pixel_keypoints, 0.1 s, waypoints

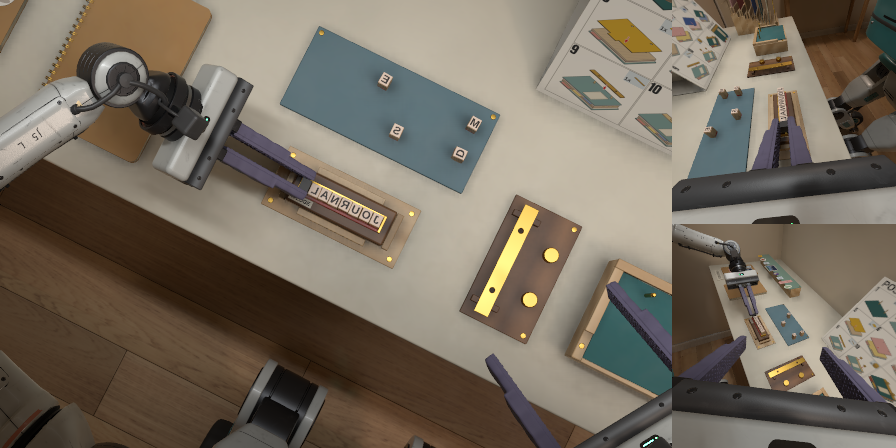R 218 107 1047, -42 -64 65, 86 -51 5, 128. L -44 -50 1249, 72 40 56, -44 89 -7, 14. Base. Camera 1303, 0 -8 -100

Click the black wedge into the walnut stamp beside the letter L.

L381366502456451502467419501 B500500500
